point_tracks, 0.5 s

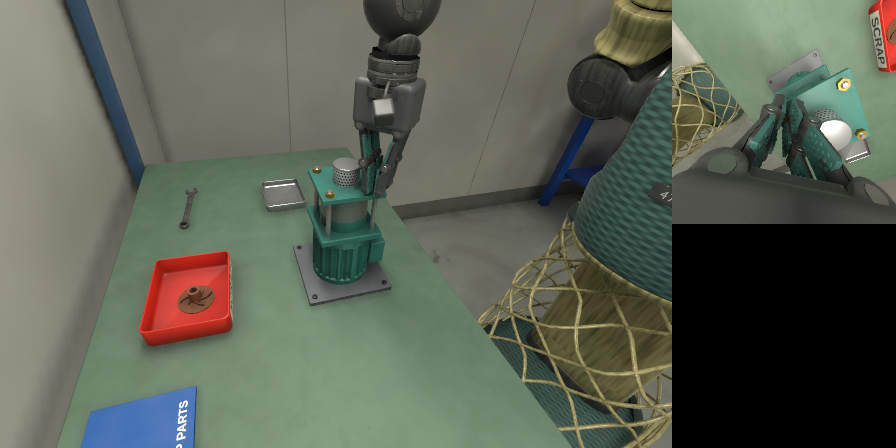R 66 -70 503, -4 79 61, -87 -33 38, 8. Camera 1234, 5 -79 -61
0: (387.7, 98.4, 0.430)
1: (385.5, 180.4, 0.498)
2: (369.1, 175.4, 0.508)

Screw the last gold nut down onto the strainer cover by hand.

0: (388.3, 98.8, 0.430)
1: (387.8, 182.2, 0.495)
2: (366.8, 174.0, 0.512)
